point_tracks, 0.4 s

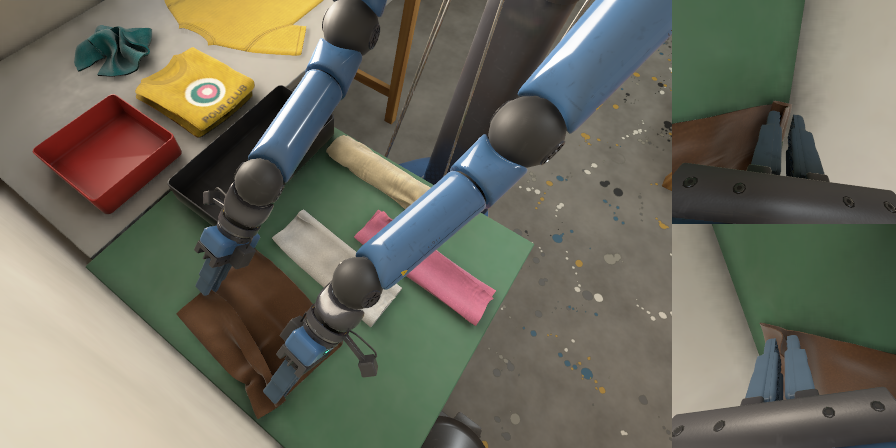R -231 109 699, -49 79 38, 47 -13 87, 10. L -93 263 617, -56 80 24, -39 0 -92, 12. Base. Camera 1503, 1 -47 -88
0: (233.2, 231.7, 0.654)
1: (201.1, 285.4, 0.686)
2: (213.5, 281.1, 0.712)
10: (318.0, 333.2, 0.588)
11: (271.4, 391.8, 0.602)
12: (282.1, 384.0, 0.631)
base: (0.000, 0.000, 0.000)

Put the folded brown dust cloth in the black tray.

0: (235.1, 229.6, 0.654)
1: (200.6, 284.1, 0.682)
2: (217.4, 278.3, 0.717)
10: (320.5, 331.2, 0.591)
11: (274.3, 389.3, 0.606)
12: (285.1, 381.2, 0.636)
base: (0.000, 0.000, 0.001)
